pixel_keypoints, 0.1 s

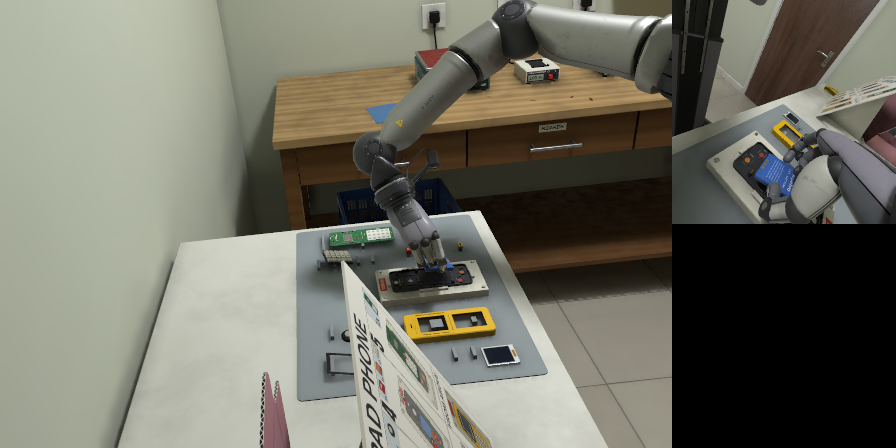R 160 64 980, 39 79 47, 19 43 -88, 18, tips 14 18 91, 14 60 92, 5 37 56, -9 35 50. Base. Camera 1418, -9 -86 -50

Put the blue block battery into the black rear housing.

R572478500597560496601577500t500502499i500496499m500500500r500500500 B500500500
